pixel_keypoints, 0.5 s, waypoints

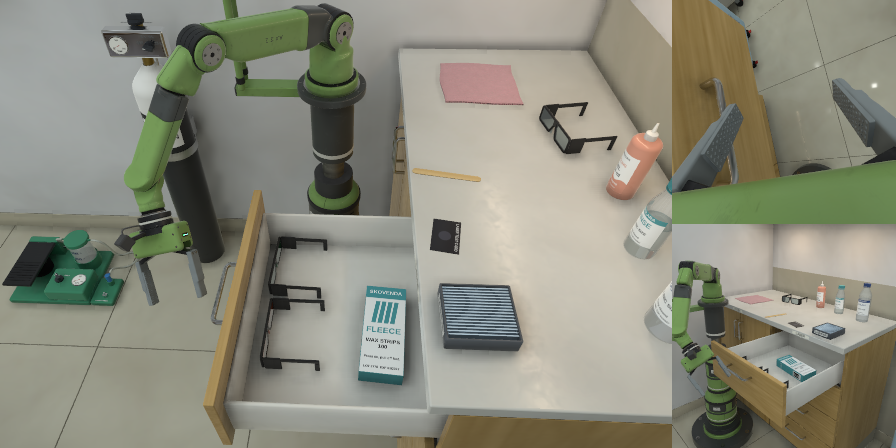R -318 140 967, 23 97 11, -94 19 30, 104. Camera 898, -1 -68 -73

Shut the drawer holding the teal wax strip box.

R329524511370604511318616511
